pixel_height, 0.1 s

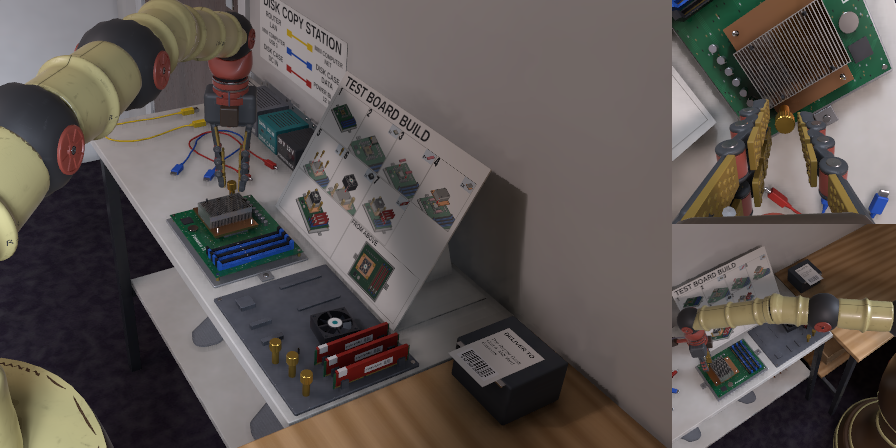R -164 752 1292, -1 100 0, -100 -1 -3, 24. Camera 830, 2 55 83, 100 -4 0

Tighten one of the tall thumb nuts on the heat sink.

R231175079500497500506
